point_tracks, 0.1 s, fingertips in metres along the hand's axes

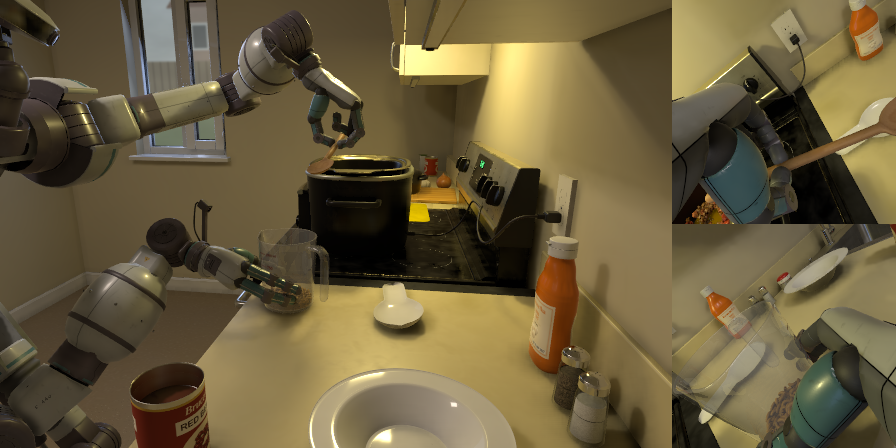R -108 116 913, 87 30 39, 33 24 -91, 102, tips 21 0 153, 29 126 155, 6 119 155. L 2 -166 970, -4 94 33, -99 -7 8, 0, tips 24 -45 133, 28 -68 135, 9 -55 79. Camera 393, 0 -97 -26
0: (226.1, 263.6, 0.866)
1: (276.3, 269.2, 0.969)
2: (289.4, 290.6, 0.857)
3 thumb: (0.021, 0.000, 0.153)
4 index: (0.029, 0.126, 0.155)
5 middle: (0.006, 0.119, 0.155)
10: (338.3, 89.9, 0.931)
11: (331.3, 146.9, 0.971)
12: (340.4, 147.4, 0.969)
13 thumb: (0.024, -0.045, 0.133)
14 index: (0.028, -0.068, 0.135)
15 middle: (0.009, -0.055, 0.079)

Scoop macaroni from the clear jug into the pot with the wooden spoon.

0: (226.1, 257.4, 0.858)
1: (277.1, 266.3, 0.954)
2: (289.0, 283.4, 0.855)
3 thumb: (0.022, 0.027, 0.154)
4 index: (0.029, 0.109, 0.158)
5 middle: (0.006, 0.108, 0.155)
10: (338.4, 89.7, 0.931)
11: (331.3, 146.8, 0.971)
12: (340.4, 147.3, 0.969)
13 thumb: (0.028, -0.062, 0.125)
14 index: (0.031, -0.051, 0.124)
